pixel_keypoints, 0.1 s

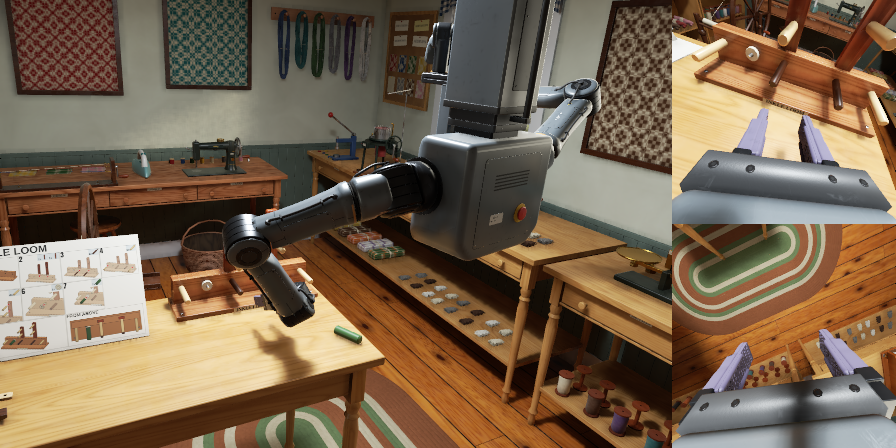R 490 -190 1881, -19 90 39, -24 -43 87, 94. L -214 224 1579, -55 12 83, 80 -21 56, 44. Base. Camera 836, 6 -94 -33

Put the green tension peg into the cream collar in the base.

R643373500 L464606496454609495437619493
